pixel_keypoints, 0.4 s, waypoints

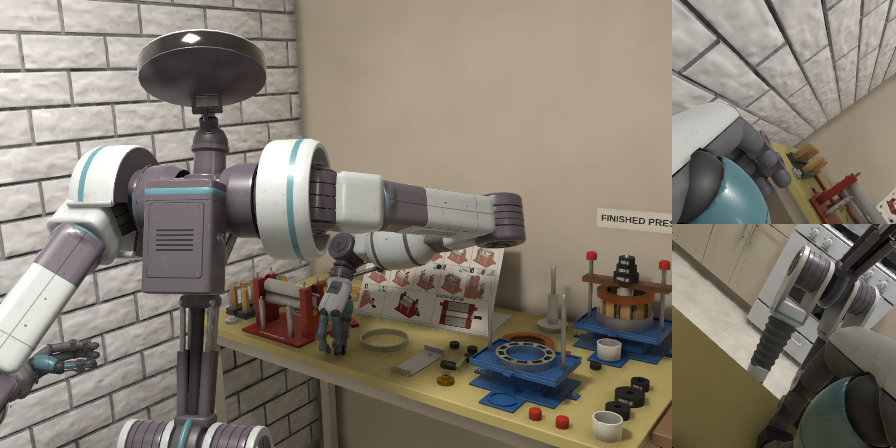R 6 310 1683, 4 99 15, -46 15 -87, 18, tips 26 43 153, 29 74 157, 6 89 154. L -584 313 1542, 96 -6 27, 28 22 -94, 60, tips 21 -18 153, 30 -98 155, 6 -98 155. Base. Camera 675, -5 -98 -20

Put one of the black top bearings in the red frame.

R498569491503636487497639496t501515495i500489497m500500500 L200704500253705502255687498t500500500i500500500m500500500 B500500500
